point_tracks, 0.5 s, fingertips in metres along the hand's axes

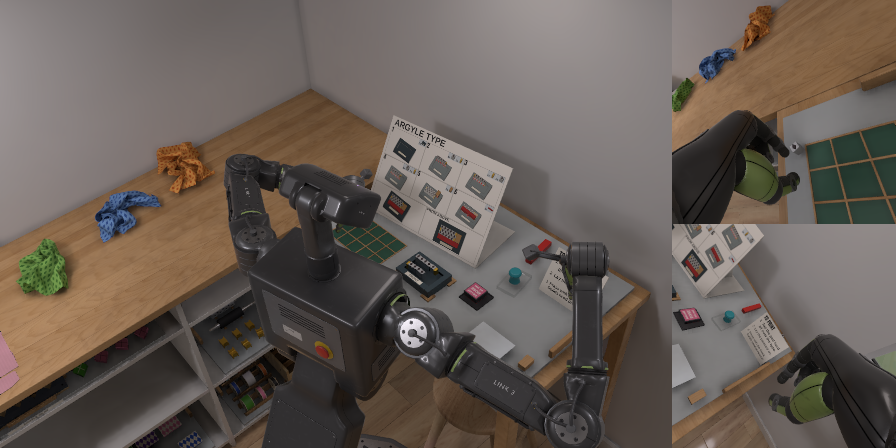R 501 136 1438, 11 73 67, 37 -66 65, 6, tips 15 31 125, 16 62 126, 7 44 74, -10 40 66, -21 39 60. L -11 8 2018, 13 72 68, 83 30 -47, 11, tips 15 -28 124, 15 -66 126, 6 -43 74, -10 -40 66, -21 -39 60. Base. Camera 1438, -11 -73 -67
0: (580.2, 247.2, 1.357)
1: (572.0, 292.1, 1.429)
2: (573.8, 283.2, 1.446)
3 thumb: (0.015, 0.031, 0.125)
4 index: (0.016, 0.062, 0.126)
5 middle: (0.007, 0.044, 0.074)
6 ring: (-0.010, 0.040, 0.066)
7 little: (-0.021, 0.039, 0.060)
10: (325.8, 195.5, 1.936)
11: (335.7, 227.5, 2.011)
12: (327.0, 224.2, 2.026)
13 thumb: (0.015, -0.028, 0.124)
14 index: (0.015, -0.066, 0.126)
15 middle: (0.006, -0.043, 0.074)
16 ring: (-0.010, -0.040, 0.066)
17 little: (-0.021, -0.039, 0.060)
base: (0.000, 0.000, 0.000)

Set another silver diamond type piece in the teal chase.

0: (580.2, 247.4, 1.357)
1: (571.9, 292.2, 1.429)
2: (573.7, 283.4, 1.446)
4 index: (0.015, 0.062, 0.126)
6 ring: (-0.010, 0.040, 0.065)
7 little: (-0.022, 0.039, 0.059)
10: (317.9, 193.3, 1.957)
11: (328.1, 224.9, 2.032)
12: (318.5, 222.9, 2.044)
13 thumb: (0.015, -0.029, 0.124)
14 index: (0.015, -0.065, 0.126)
15 middle: (0.007, -0.043, 0.074)
